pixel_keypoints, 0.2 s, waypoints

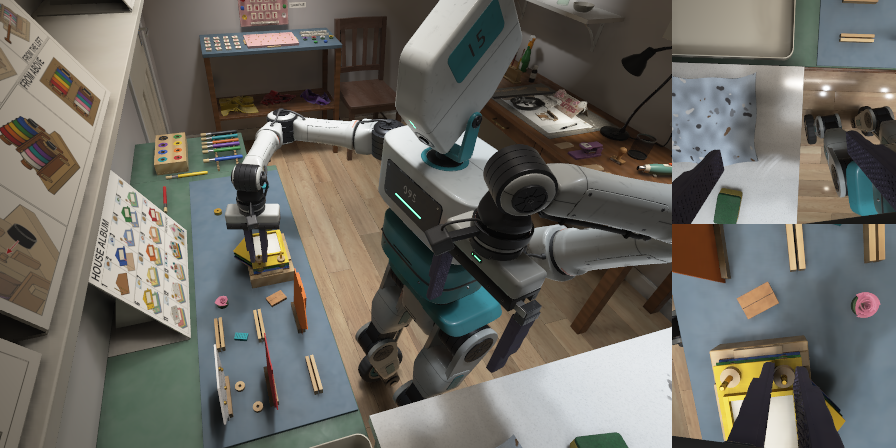R -209 88 1121, -2 76 65, -100 0 -4, 21. L 190 149 614, -3 76 65, -45 -59 67, 128. Base. Camera 912, 3 -76 -65

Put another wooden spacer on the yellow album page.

R418502507426551506419551507 B500500500
